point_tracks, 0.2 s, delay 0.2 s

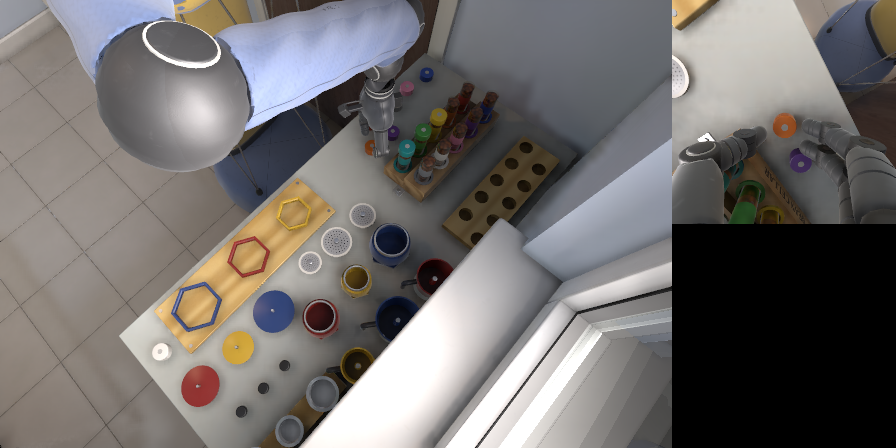R 93 -207 958, 4 35 94, -20 -92 35, 44, tips 0 -34 177, 15 32 178, -15 32 178. Base. Camera 1655, -4 -35 -94
0: (376.2, 107.6, 0.846)
1: (376.3, 149.4, 0.947)
2: (370.3, 127.5, 0.969)
3: (0.000, -0.034, 0.177)
4: (0.015, 0.032, 0.178)
5: (-0.015, 0.032, 0.178)
base: (0.000, 0.000, 0.000)

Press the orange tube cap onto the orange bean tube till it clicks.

0: (375.3, 108.6, 0.849)
1: (375.5, 150.0, 0.951)
2: (369.6, 128.4, 0.973)
4: (0.015, 0.033, 0.178)
